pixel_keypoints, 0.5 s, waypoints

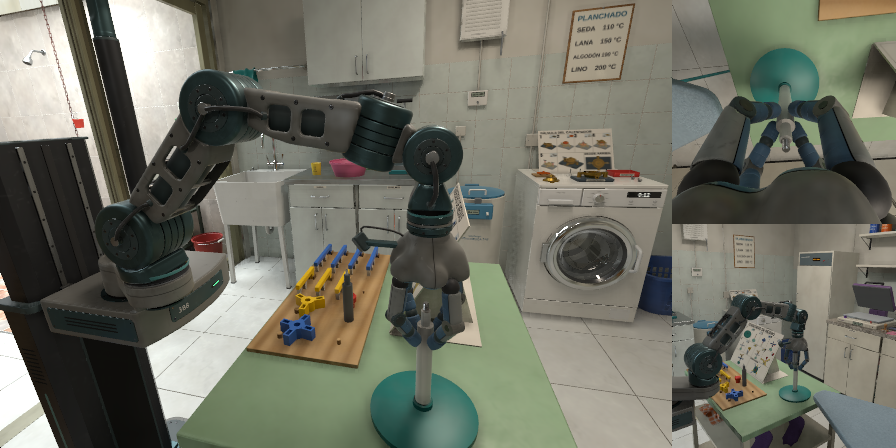R 134 160 499, 5 95 31, 91 -17 38, 21, tips 0 -19 158, 21 0 159, 0 21 158, -19 0 157. Base. Camera 471, -5 -95 -30

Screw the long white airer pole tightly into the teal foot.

R590547499582661506594654493t500511492i478500487m500480488r517500490 B500500500
